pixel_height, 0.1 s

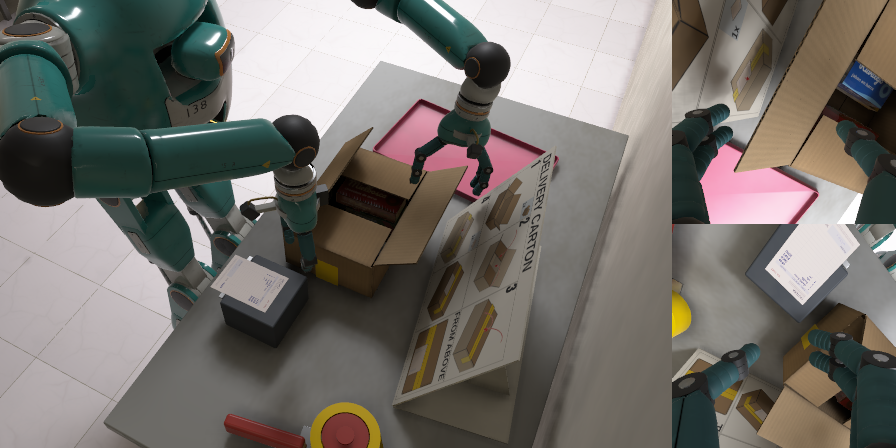R -57 797 600, 0 100 0, -30 0 95, 45, tips 0 -31 145, 12 30 146, -12 32 146. L 202 834 784, -16 97 -16, -99 -16 2, 99, tips 0 59 146, 12 -58 146, -12 -57 147. Base. Camera 993, 0 77 63, 100 0 0

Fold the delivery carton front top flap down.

R295276191500514500501t500500500i500500500m500499500 L432177164500500501501t500500500i500500500m500499500 B500500500
